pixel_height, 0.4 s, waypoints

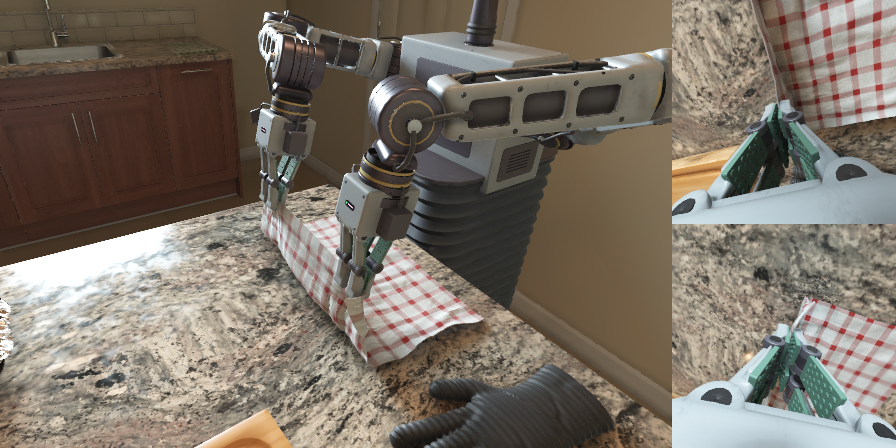R -100 375 717, -20 97 -14, 83 24 50, 2. L 35 375 483, -20 98 -4, 83 19 52, 2. Camera 493, 2 51 86, 100 -3 0

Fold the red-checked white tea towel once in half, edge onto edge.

R311181127492500515498 L400257127495499512498
